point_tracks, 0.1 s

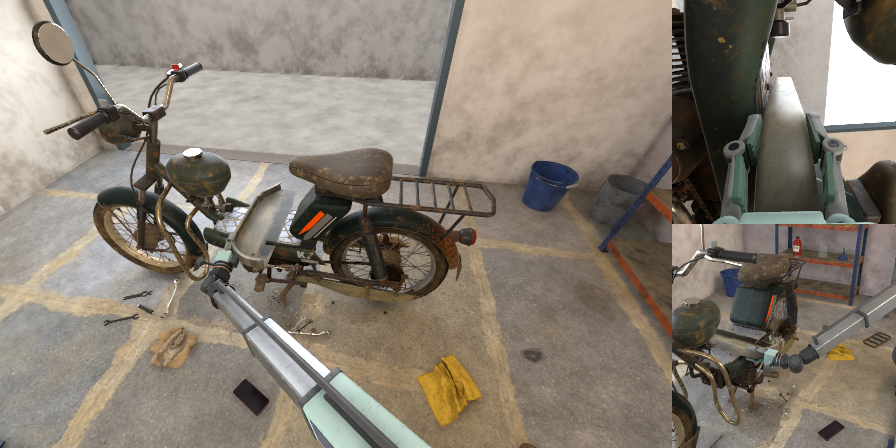R -415 68 1265, 7 -69 72, 0 -72 -69, 44. Base. Head 3 41. Camera 1358, 0 -75 -66
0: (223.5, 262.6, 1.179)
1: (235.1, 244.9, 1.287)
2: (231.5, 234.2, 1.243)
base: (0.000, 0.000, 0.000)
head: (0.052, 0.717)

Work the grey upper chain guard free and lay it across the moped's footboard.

0: (223.7, 262.3, 1.178)
1: (234.9, 243.6, 1.283)
2: (231.8, 234.5, 1.244)
base: (0.000, 0.000, -0.001)
